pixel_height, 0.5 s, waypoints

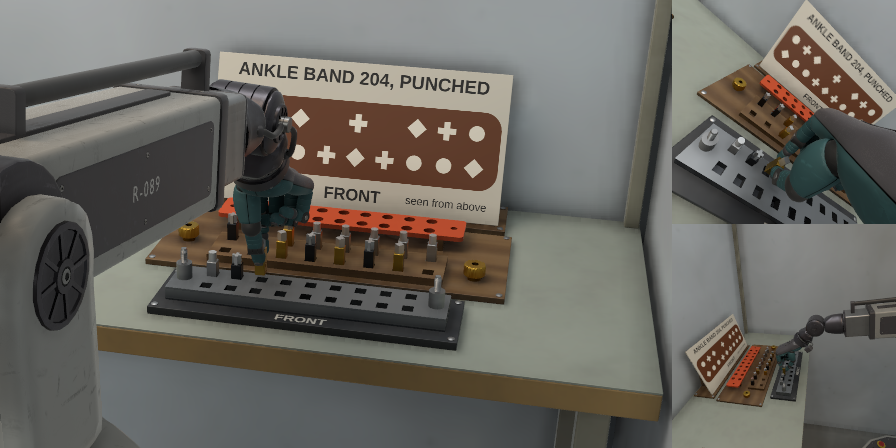R -69 546 1155, 1 100 3, 22 -3 98, 0, tips 15 38 121, 16 60 122, 7 32 72, -8 28 66, -17 31 57. Base. Camera 604, 1 41 91, 100 -3 0

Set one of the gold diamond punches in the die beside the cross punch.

R261253052500500500501t501511496i501490497m500500497r500501498l500500500 B500500500
